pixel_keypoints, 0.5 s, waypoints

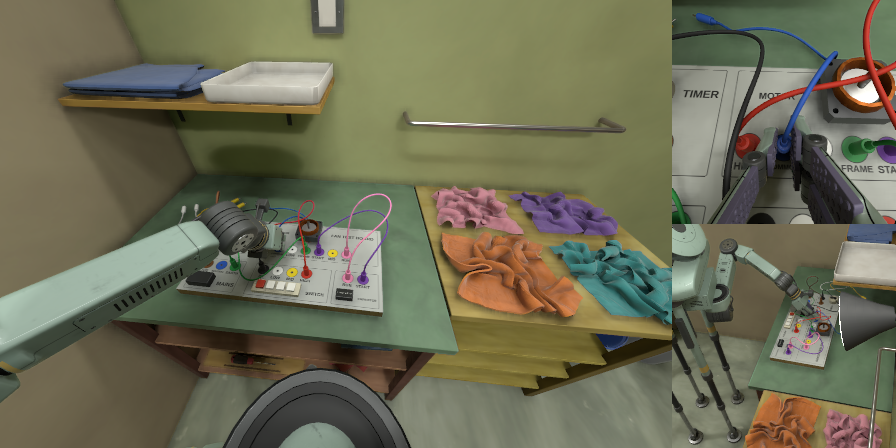R -162 49 617, 7 17 98, 100 6 -8, 12. Base. Camera 513, 0 -73 -69

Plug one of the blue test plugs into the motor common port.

R423517498432523499448526497 B500500500
